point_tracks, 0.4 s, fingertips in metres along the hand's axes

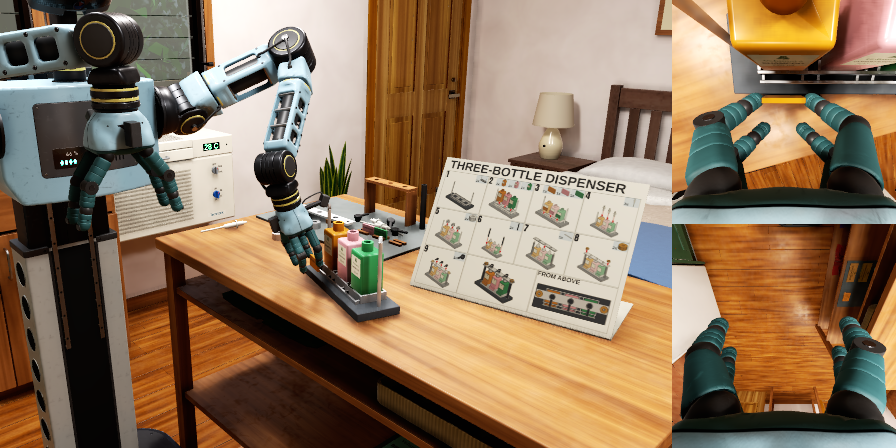R -286 -22 844, -1 95 31, 74 -20 64, 112, tips 19 -66 131, 19 66 131, -19 66 131, -19 -66 131. L -64 79 1342, 26 87 41, 41 28 -87, 41, tips 19 28 132, 19 -29 131, -19 -24 131, -19 22 130. Base. Camera 548, 1 -95 -31
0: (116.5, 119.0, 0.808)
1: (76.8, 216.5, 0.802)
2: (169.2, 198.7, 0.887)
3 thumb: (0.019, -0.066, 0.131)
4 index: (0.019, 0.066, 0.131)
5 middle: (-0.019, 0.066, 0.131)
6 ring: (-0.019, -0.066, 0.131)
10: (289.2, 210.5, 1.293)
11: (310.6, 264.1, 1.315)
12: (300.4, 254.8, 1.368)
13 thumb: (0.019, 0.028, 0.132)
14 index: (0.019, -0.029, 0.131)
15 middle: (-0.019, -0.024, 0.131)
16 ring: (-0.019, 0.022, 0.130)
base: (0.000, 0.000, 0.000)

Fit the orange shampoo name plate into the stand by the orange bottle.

0: (116.6, 118.9, 0.808)
1: (76.9, 216.4, 0.802)
2: (169.3, 198.6, 0.887)
10: (290.4, 210.4, 1.296)
11: (310.8, 262.7, 1.324)
12: (303.0, 256.0, 1.364)
13 thumb: (0.019, 0.024, 0.131)
14 index: (0.019, -0.023, 0.130)
15 middle: (-0.019, -0.024, 0.130)
16 ring: (-0.019, 0.023, 0.130)
